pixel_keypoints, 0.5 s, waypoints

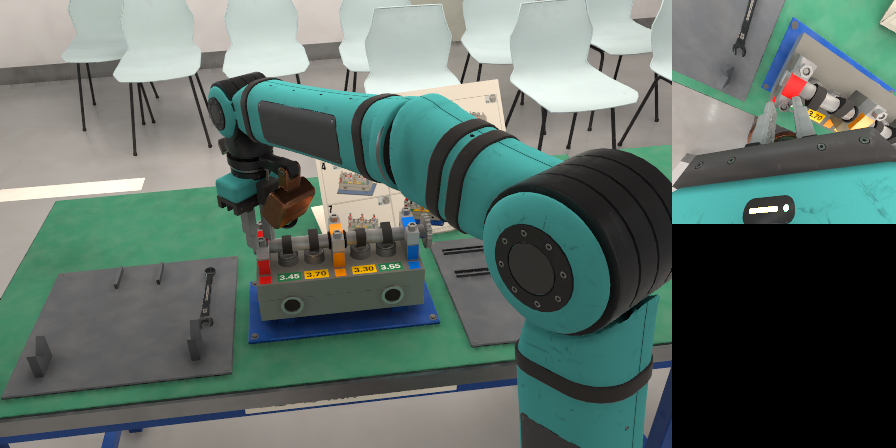R -122 20 1002, 4 85 53, 67 -42 61, 24. Camera 1500, -5 -85 -53

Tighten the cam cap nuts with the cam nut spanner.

R413402490412511490431493491
